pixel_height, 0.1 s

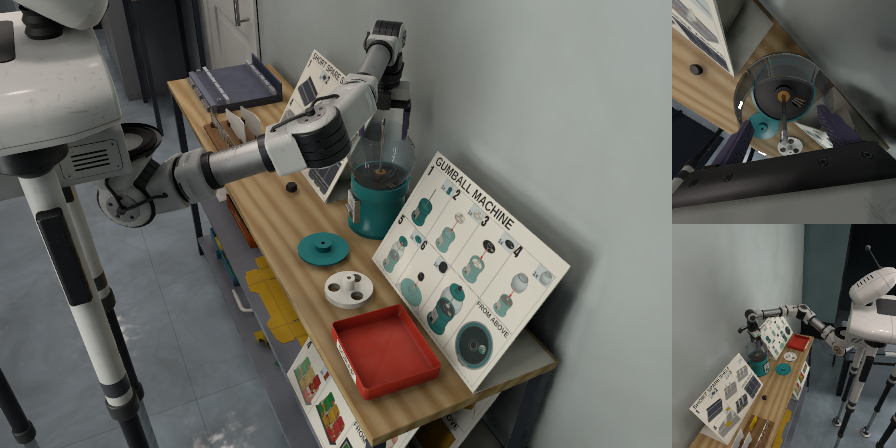R 112 649 1216, 0 100 -1, 99 0 -17, 88. Camera 909, 0 60 80, 100 0 0

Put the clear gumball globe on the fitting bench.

R383120288500501500505
